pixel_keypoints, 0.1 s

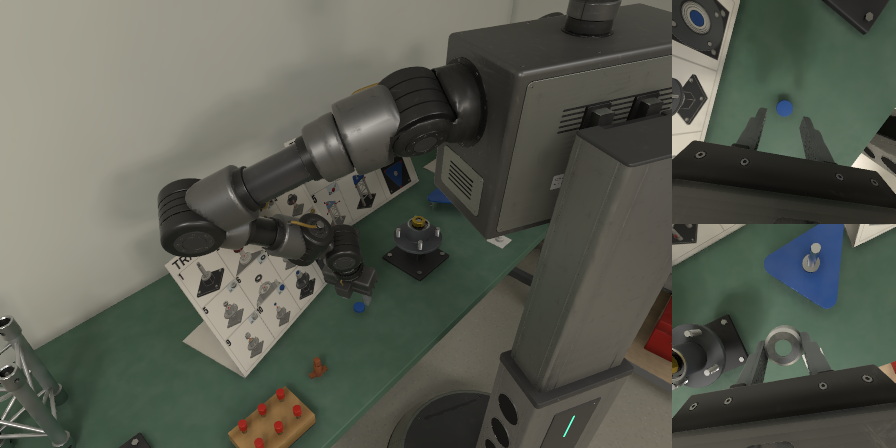R 367 -78 1279, -14 57 81, 84 -37 40, 45. L 47 168 1111, 17 58 80, 90 24 -37, 47. Base. Camera 885, -4 -78 -62

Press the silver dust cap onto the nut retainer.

R640413480615467477627454479 L511567500 B500500500
